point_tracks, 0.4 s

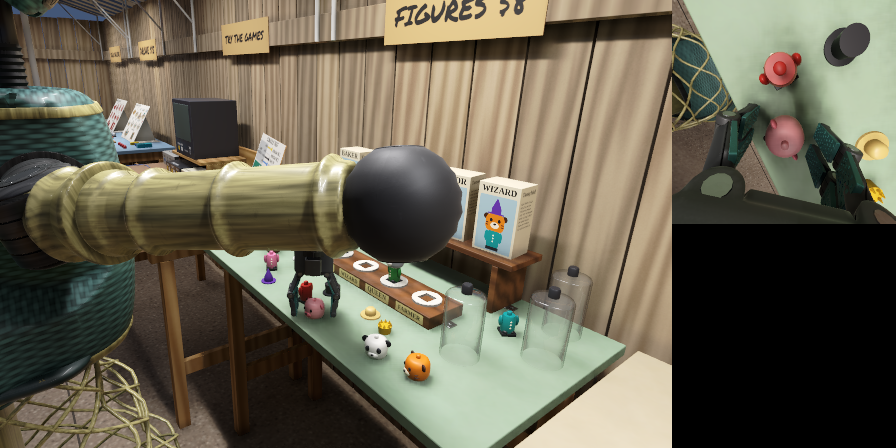R -48 179 970, -2 95 32, 100 2 -1, 72. Base. Camera 505, 2 -95 -32
0: (313.4, 254.0, 0.932)
1: (292.3, 304.0, 0.970)
2: (334.1, 305.1, 0.970)
base: (0.000, 0.000, 0.000)

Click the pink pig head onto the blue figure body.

0: (313.4, 254.2, 0.931)
1: (301.4, 304.4, 0.970)
2: (324.9, 305.0, 0.969)
